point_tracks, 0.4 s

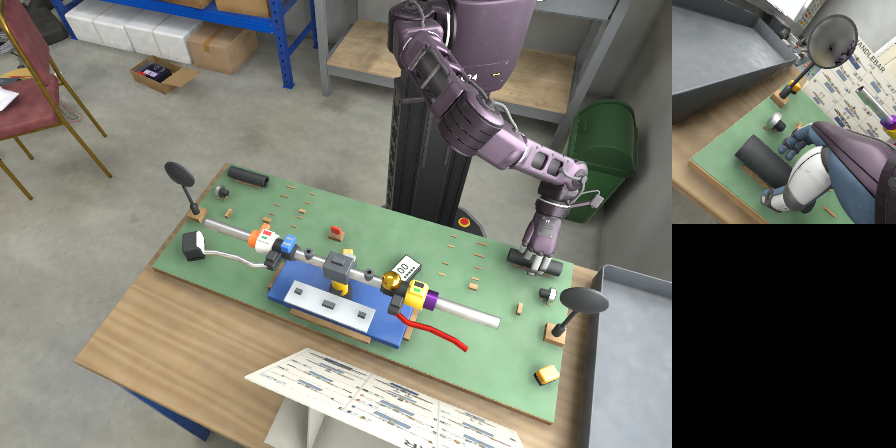R 439 80 958, 4 59 81, -38 75 -53, 46, tips 13 10 105, 20 69 105, 5 68 105, -8 34 55, -18 33 50. Base. Camera 1725, -5 -59 -80
0: (554.8, 227.5, 0.861)
1: (537.0, 247.6, 0.976)
2: (532.9, 271.6, 0.940)
3: (0.013, 0.010, 0.105)
4: (0.020, 0.069, 0.105)
5: (0.005, 0.068, 0.105)
6: (-0.008, 0.034, 0.055)
7: (-0.018, 0.033, 0.050)
base: (0.000, 0.000, 0.000)

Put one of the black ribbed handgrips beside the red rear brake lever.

0: (554.3, 228.1, 0.864)
1: (536.3, 249.2, 0.977)
2: (532.6, 270.8, 0.945)
3: (0.013, 0.016, 0.105)
4: (0.020, 0.064, 0.105)
5: (0.005, 0.063, 0.105)
6: (-0.008, 0.034, 0.056)
